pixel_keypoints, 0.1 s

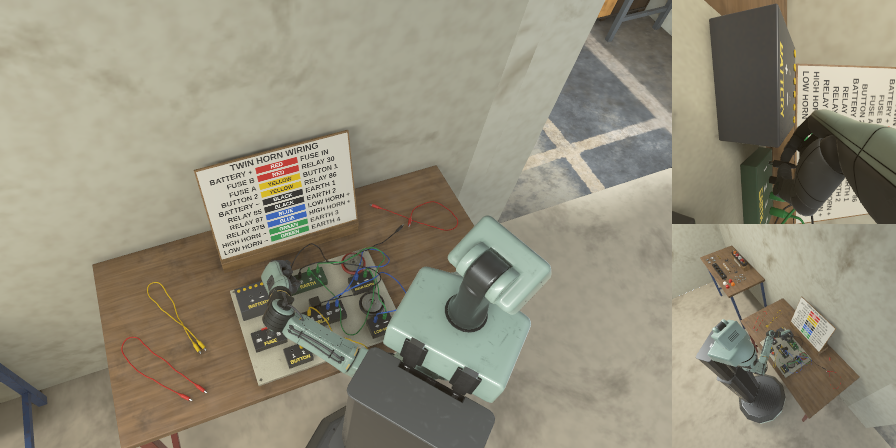R -138 161 1708, 49 -9 87, -70 -63 33, 0, tips 21 44 129, 25 66 132, 8 54 75, -13 51 67. Base. Camera 1574, 3 -56 -83

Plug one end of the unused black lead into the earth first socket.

R433587501457579501453573501t505523486i505476482m500500500r500500500 B500500500
